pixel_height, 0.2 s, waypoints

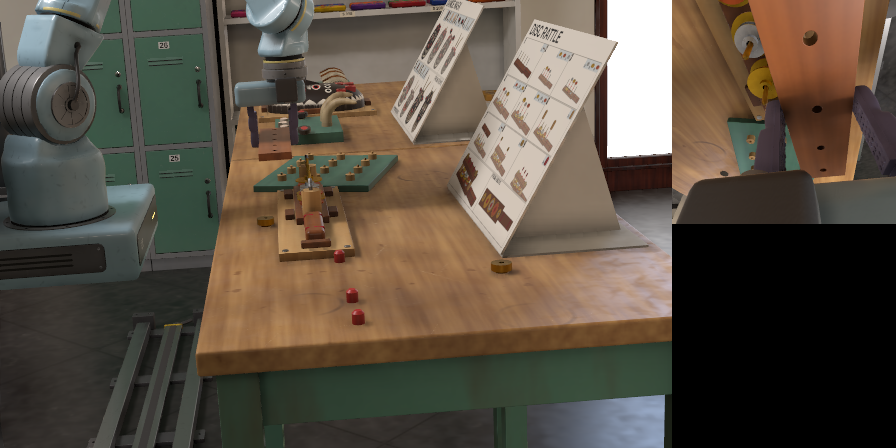R -87 288 1700, 1 100 0, -100 1 -6, 47. Base. Camera 405, -1 25 97, 100 6 0

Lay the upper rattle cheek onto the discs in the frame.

R286144103500500500490
